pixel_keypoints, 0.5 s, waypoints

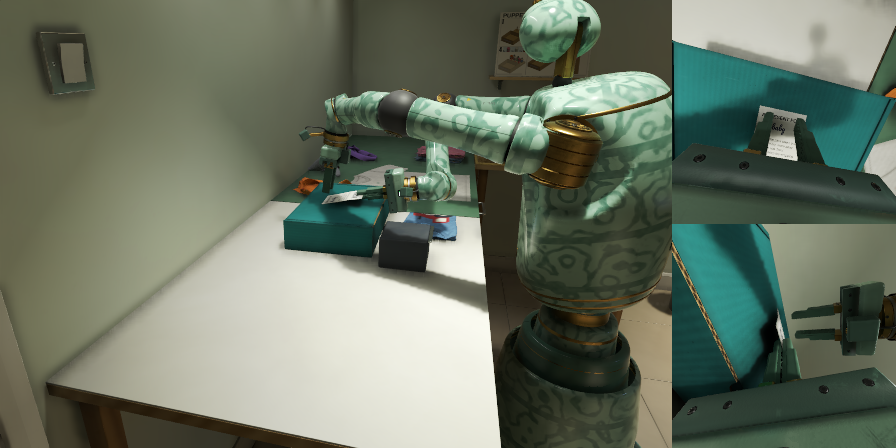R 70 -81 1246, -96 8 27, -18 -92 -35, 0. L -22 -105 1263, -16 90 40, 22 -36 91, 30. Base. Camera 1266, 0 -93 -37

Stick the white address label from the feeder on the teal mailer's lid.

R567448500524460500523449500 L500392505 B500500500
